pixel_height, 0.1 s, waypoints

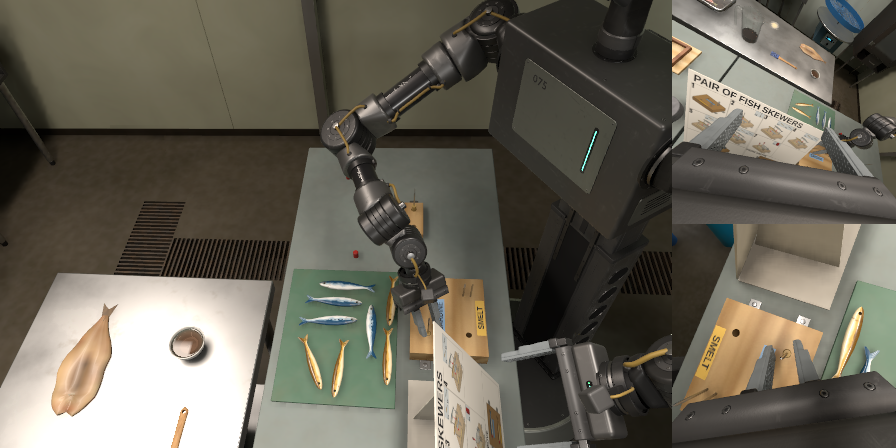R 114 1096 597, 22 88 -42, -89 0 -46, 26. L 187 749 289, -75 64 14, -3 -25 97, 110. Base. Camera 1164, -6 77 64, 100 8 0

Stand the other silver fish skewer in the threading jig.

R426309096500500500510 L520401415 B500500500
